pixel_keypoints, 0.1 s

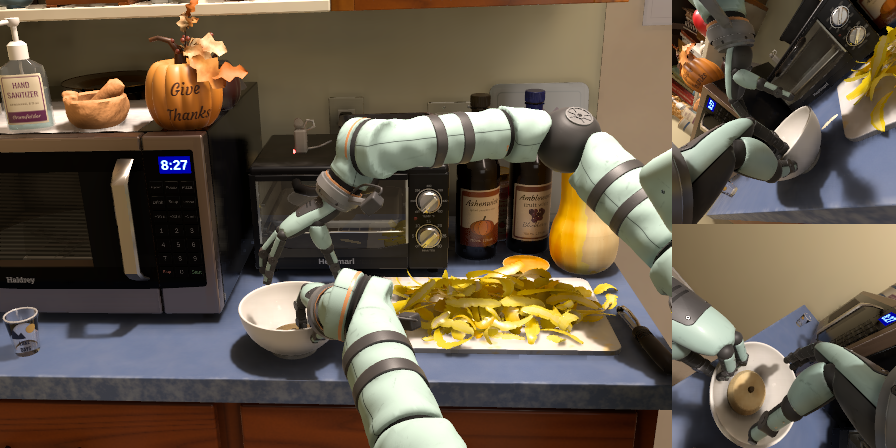R -46 72 1032, 4 94 35, -100 3 2, 81, tips 12 -10 103, 18 89 104, 3 89 105. L -29 145 986, -15 70 69, 40 69 -61, 1, tips 13 -36 104, 17 -49 105, 3 -50 106. Camera 541, -4 -93 -35

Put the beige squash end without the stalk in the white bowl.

R486433505525557498455554511t500500500i500500500m500501500 L490573500480669501475655499t500497499i501502499m500503499
